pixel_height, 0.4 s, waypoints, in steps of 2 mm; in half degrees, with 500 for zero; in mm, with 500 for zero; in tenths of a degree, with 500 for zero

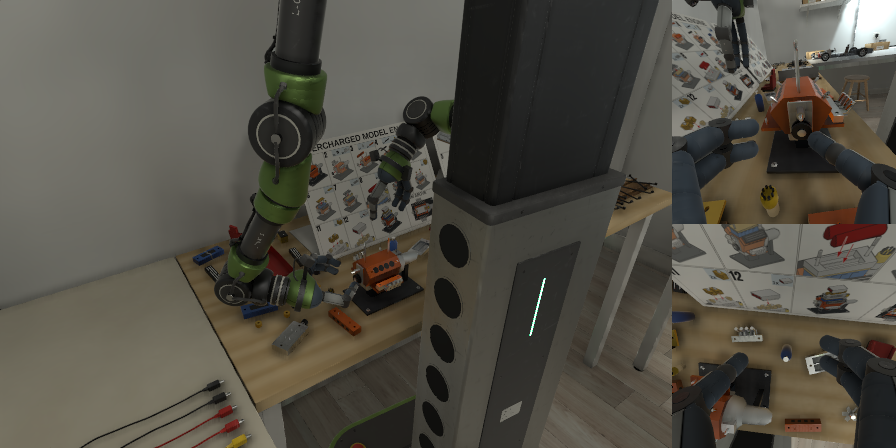R 111 515 972, -13 99 8, 74 4 67, 73, tips 0 -46 145, 12 44 147, -12 44 147. L 6 572 775, 80 15 59, 56 21 -80, 46, tips 0 32 137, 12 -31 131, -12 -31 131. Base. Camera 1421, -1 50 87, 100 3 0

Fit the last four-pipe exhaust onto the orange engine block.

R362240422492488485501t500500500i500500500m500500500 L319277420496498513502t500506499i500499500m500498500 B500500500
